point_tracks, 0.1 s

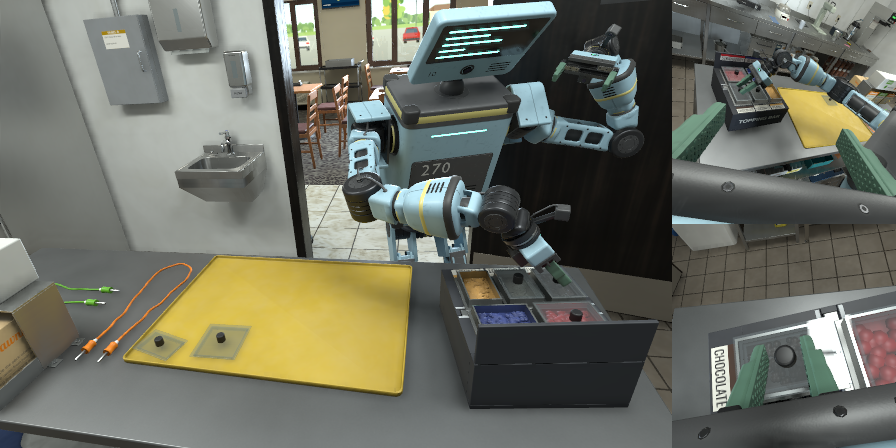R 466 105 820, 72 64 28, -5 44 -90, 32. L 647 -379 1039, -60 63 -49, -79 -39 48, 110. Base. Camera 653, -7 -89 -44
0: (524.4, 236.9, 0.787)
1: (552.3, 266.2, 0.844)
2: (563.8, 280.2, 0.797)
10: (591.9, 60.5, 1.097)
11: (553.2, 75.0, 1.070)
12: (606.5, 85.3, 1.008)
base: (0.000, 0.000, 0.000)

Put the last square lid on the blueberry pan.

0: (524.9, 228.3, 0.779)
1: (553.1, 258.6, 0.835)
2: (564.8, 272.2, 0.788)
